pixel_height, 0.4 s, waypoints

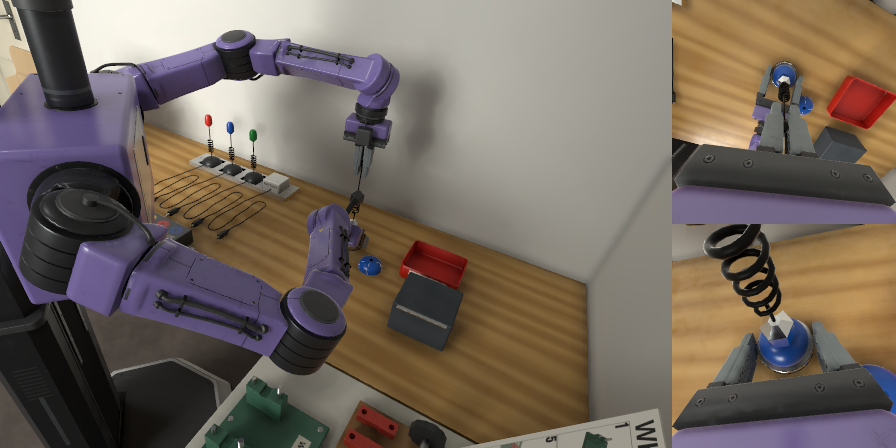R 103 608 815, 33 64 69, 91 0 -42, 71. L 104 411 816, 0 100 0, 95 0 -30, 10. Base. Camera 627, 6 57 82, 99 -11 0

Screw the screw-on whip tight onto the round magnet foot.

R350236019500500500490 L361169216499633500490 B500500500
